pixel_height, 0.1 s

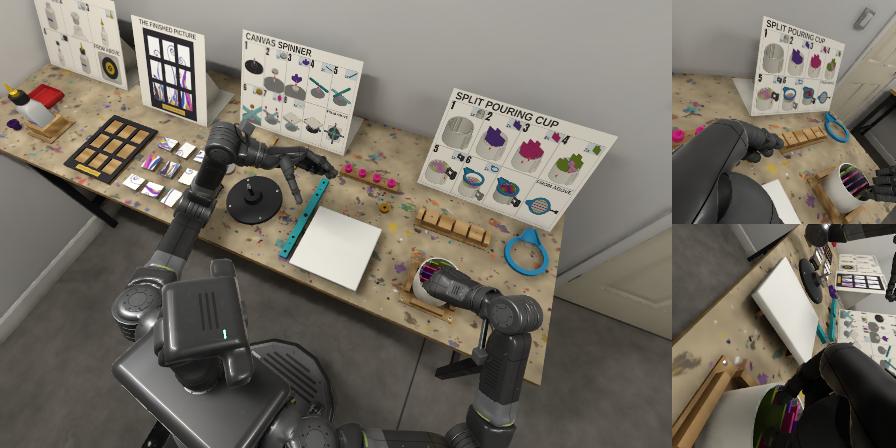R 238 796 242, 10 92 38, -91 -6 41, 11, tips 15 29 124, 16 65 125, 6 45 63, -11 43 56, -22 42 51. L -58 635 441, 62 47 -63, -66 -13 -74, 96, tips 15 12 123, 21 -106 124, 4 -106 125, -13 -107 122, -28 -104 102. Camera 899, -2 88 47, 100 2 0

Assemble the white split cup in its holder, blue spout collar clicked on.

R437287104500500500501t500499500i500501500m500500500r500499500l501499500 L305176278500493500500
